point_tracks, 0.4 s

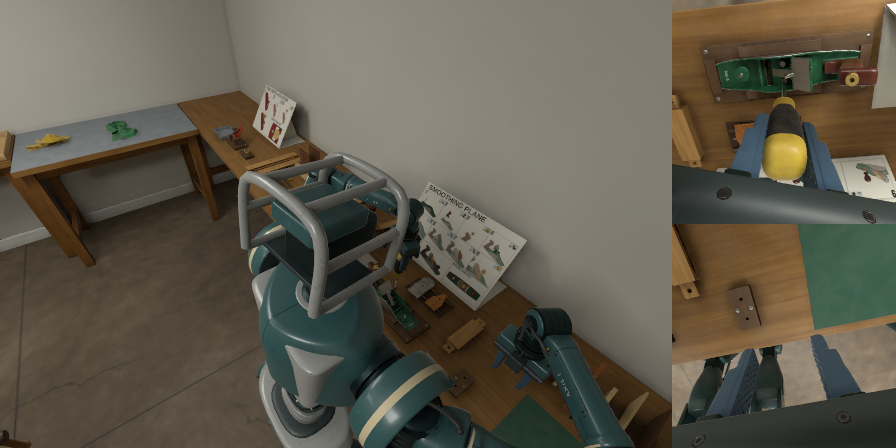R 406 351 761, -2 76 65, 57 54 -62, 50. L 205 124 1032, 0 76 65, -28 -63 73, 29. Base. Camera 1826, 0 -76 -65
0: (528.5, 346.2, 0.683)
1: (494.8, 360.5, 0.782)
2: (521.6, 385.0, 0.739)
10: (404.5, 234.4, 0.954)
11: (396.1, 256.6, 1.050)
12: (402.6, 267.6, 1.014)
base: (0.000, 0.000, 0.000)

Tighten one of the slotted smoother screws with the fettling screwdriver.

0: (528.6, 346.2, 0.683)
1: (494.8, 360.4, 0.782)
2: (521.7, 384.9, 0.739)
10: (404.3, 234.2, 0.955)
11: (395.4, 261.1, 1.036)
12: (402.0, 262.7, 1.030)
